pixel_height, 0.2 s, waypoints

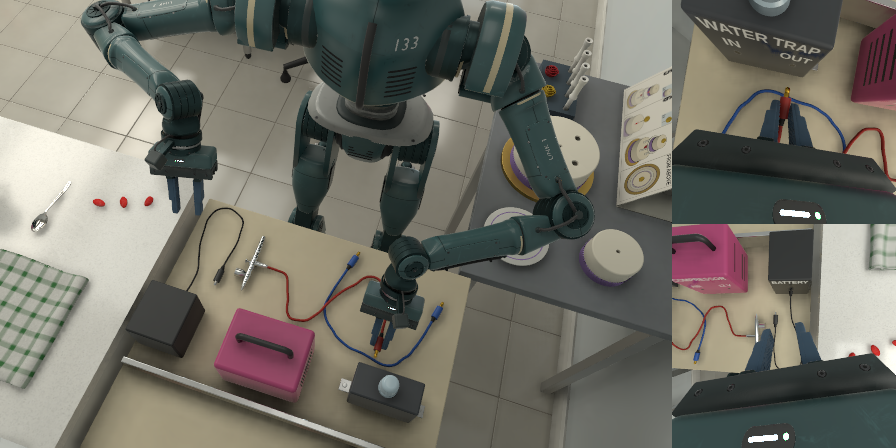R -245 863 502, -4 87 -50, -100 0 8, 32. L 133 1016 293, -16 87 -47, -95 0 32, 13. Base. Camera 1071, 4 88 48, 100 -4 0

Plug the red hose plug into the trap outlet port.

R187206209500498500500 L378344056500500500487 B500500500
